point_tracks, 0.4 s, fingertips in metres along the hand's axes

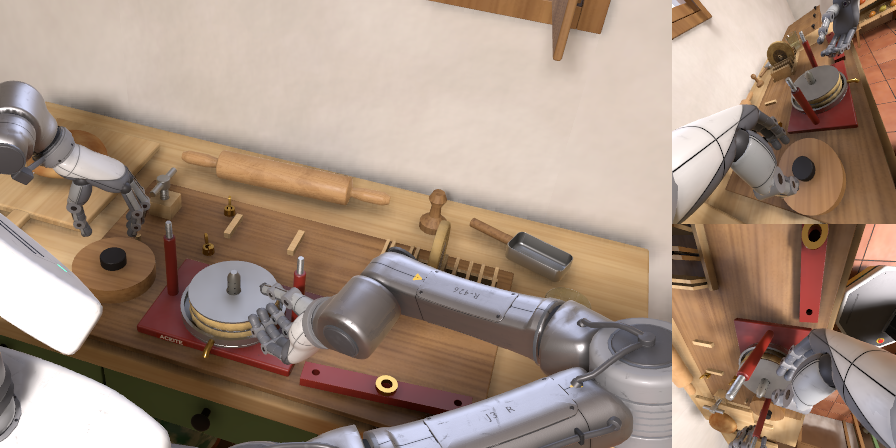R -96 112 1154, -65 -43 63, -2 84 55, 23, tips 15 32 135, 23 70 136, 7 71 135, -11 70 131. L -359 6 1265, -8 78 62, -96 10 -25, 52, tips 13 -17 134, 25 -85 135, 6 -85 135, -11 -86 131. Base. Camera 929, 7 -78 -62
0: (321.8, 344.3, 1.078)
1: (268.2, 289.2, 1.142)
2: (269.1, 312.3, 1.165)
3 thumb: (0.015, 0.032, 0.135)
4 index: (0.023, 0.070, 0.136)
5 middle: (0.007, 0.071, 0.135)
6 ring: (-0.011, 0.070, 0.131)
10: (100.3, 163.8, 1.191)
11: (84.1, 229.0, 1.256)
12: (131.2, 224.5, 1.274)
13 thumb: (0.013, -0.017, 0.134)
14 index: (0.025, -0.085, 0.135)
15 middle: (0.006, -0.085, 0.135)
16 ring: (-0.011, -0.086, 0.131)
base: (0.000, 0.000, 0.000)

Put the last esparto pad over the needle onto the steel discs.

0: (329.4, 278.8, 1.019)
1: (270.9, 246.5, 1.101)
2: (281.0, 272.5, 1.120)
3 thumb: (0.015, 0.031, 0.135)
4 index: (0.025, 0.070, 0.136)
5 middle: (0.007, 0.070, 0.135)
6 ring: (-0.012, 0.071, 0.131)
10: (100.6, 174.0, 1.200)
11: (84.9, 237.2, 1.267)
12: (131.9, 234.6, 1.281)
